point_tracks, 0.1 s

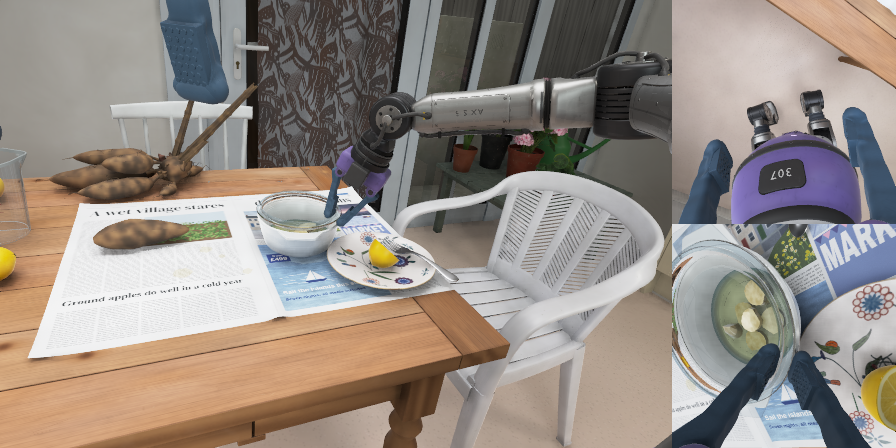R 3 -18 789, -43 74 52, 82 56 -11, 11. L -95 -56 179, -9 89 44, 41 -37 83, 100. Camera 414, 9 -89 -44
0: (367.3, 160.3, 0.727)
1: (329.7, 208.6, 0.790)
2: (343.3, 217.8, 0.787)
10: (46.4, -330.5, 0.126)
11: (202.5, 76.9, 0.229)
12: (-62.0, 112.0, 0.129)

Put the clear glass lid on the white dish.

0: (367.4, 159.7, 0.726)
1: (326.4, 205.8, 0.791)
2: (346.8, 219.6, 0.786)
10: (46.2, -331.8, 0.126)
11: (202.6, 76.7, 0.229)
12: (-62.4, 111.9, 0.129)
